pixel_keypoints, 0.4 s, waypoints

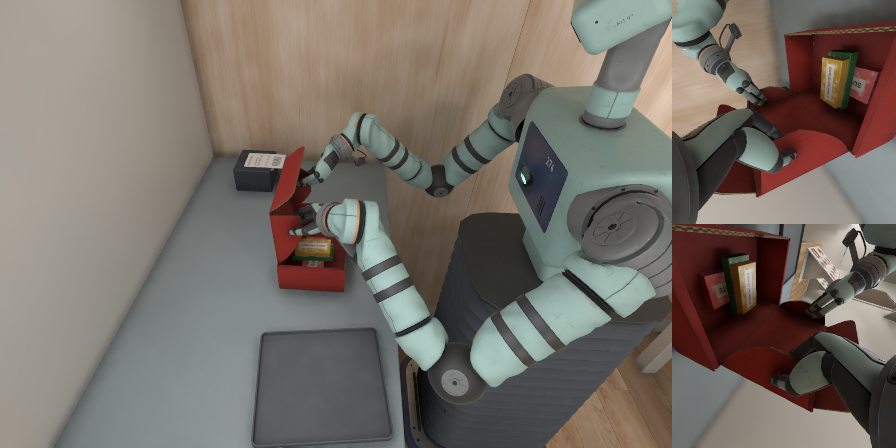R -90 -106 971, -85 29 44, -17 65 -74, 0, tips 14 34 103, 17 44 105, 4 44 104. L -93 12 833, -82 40 41, -6 65 -75, 0, tips 14 -35 102, 15 -46 104, 4 -45 103. Base. Camera 720, 2 -75 -66

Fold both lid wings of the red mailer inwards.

R508410505466432504465441498t502524487i499478488m500496498 L507475507459514506460504505t499481491i501519489m500504497 B500500500
